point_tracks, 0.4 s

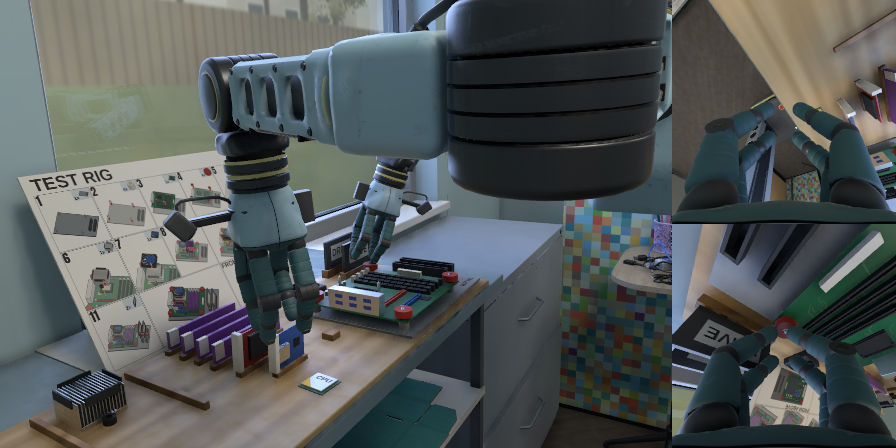R 53 53 1010, -31 93 18, 12 22 -97, 8, tips 19 -14 131, 19 10 130, -19 14 131, -19 -14 131. L -56 94 545, 12 97 23, -40 -17 90, 18, tips 18 17 131, 19 -17 131, -19 -17 131, -19 17 131. Base. Camera 342, -5 -97 -22
0: (384.8, 190.2, 0.989)
1: (362.6, 249.4, 1.024)
2: (365.1, 253.5, 0.997)
3: (0.019, -0.014, 0.131)
4: (0.019, 0.010, 0.130)
5: (-0.019, 0.014, 0.131)
6: (-0.019, -0.014, 0.131)
10: (260.7, 200.1, 0.517)
11: (273.2, 311.4, 0.562)
12: (284.8, 323.5, 0.528)
13: (0.018, 0.017, 0.131)
14: (0.019, -0.017, 0.131)
15: (-0.019, -0.017, 0.131)
16: (-0.019, 0.017, 0.131)
base: (0.000, 0.000, 0.000)

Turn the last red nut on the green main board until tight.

0: (383.6, 195.4, 0.975)
1: (366.6, 250.3, 1.038)
2: (358.3, 257.4, 0.995)
4: (0.019, 0.030, 0.136)
5: (-0.019, 0.014, 0.132)
6: (-0.019, -0.013, 0.131)
10: (259.2, 200.9, 0.517)
11: (272.1, 312.1, 0.562)
12: (283.6, 324.2, 0.528)
13: (0.019, 0.016, 0.131)
14: (0.019, -0.018, 0.132)
base: (0.000, 0.000, 0.001)
